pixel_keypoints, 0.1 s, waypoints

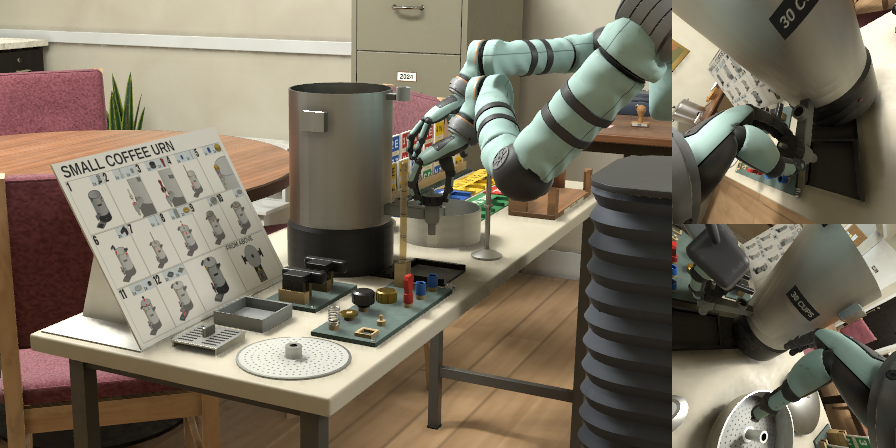R 197 -135 2024, 0 97 24, -98 5 -20, 81, tips 13 -10 103, 18 89 104, 3 90 105. L 171 -49 1874, 0 97 24, 97 -5 23, 33, tips 13 -16 105, 20 -60 106, 6 -62 106. Base. Camera 548, 0 -97 -24

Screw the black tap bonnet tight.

R602301499626393499576396500t500500500i500500500 L596360499604460494585459504t501483496i499507498m499509497 B500500500
